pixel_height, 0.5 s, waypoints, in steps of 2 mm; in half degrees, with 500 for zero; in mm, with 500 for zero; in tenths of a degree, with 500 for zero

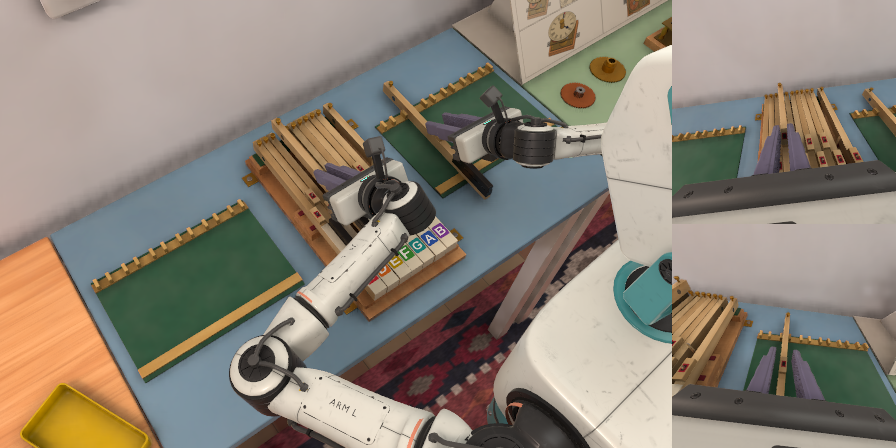R 205 933 806, -44 59 68, 84 0 54, 30. L -16 894 657, -47 58 66, 81 -1 58, 13. Base. Camera 1870, 0 85 53, 100 0 0

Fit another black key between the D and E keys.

R438125463500499500500 L325177482499501500487 B500500500
